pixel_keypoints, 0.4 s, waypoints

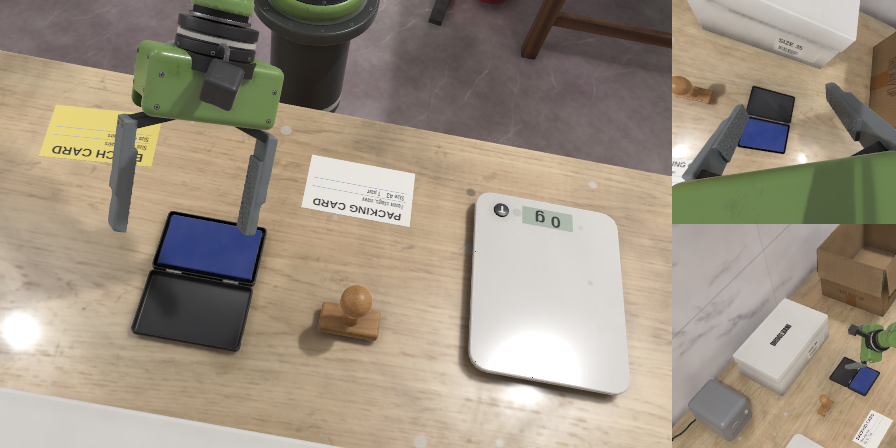R -129 -7 571, -22 93 29, -84 -3 -54, 104. Camera 649, 11 -50 -86

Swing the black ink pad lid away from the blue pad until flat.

done
